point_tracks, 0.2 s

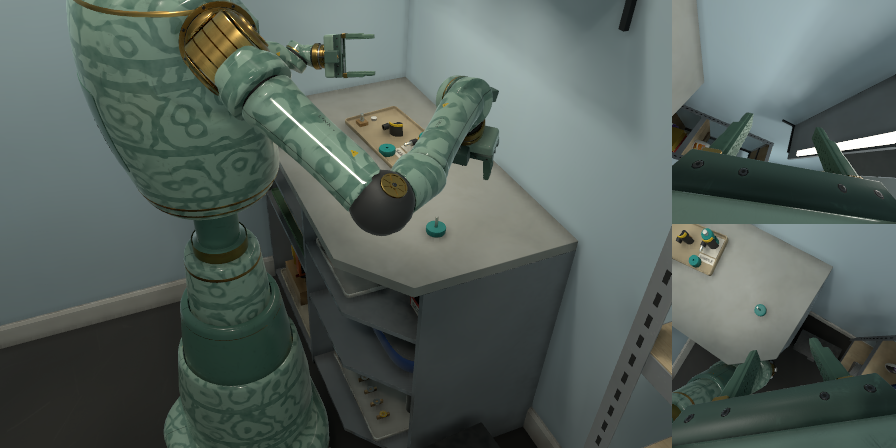R 256 -109 1229, 20 47 86, 90 26 -35, 69. L 90 -446 1661, 95 5 -29, -4 -95 -31, 83. Base. Camera 1790, -2 -78 -63
0: (464.4, 130.6, 1.126)
1: (444.0, 162.0, 1.245)
2: (488.3, 172.3, 1.213)
10: (325.8, 55.2, 1.696)
11: (368.4, 33.8, 1.645)
12: (369.4, 74.1, 1.677)
base: (0.000, 0.000, 0.000)

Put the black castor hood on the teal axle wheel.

0: (464.4, 130.6, 1.125)
1: (444.0, 162.0, 1.244)
2: (488.4, 172.3, 1.213)
10: (330.2, 45.9, 1.704)
11: (372.6, 32.2, 1.638)
12: (371.8, 69.1, 1.695)
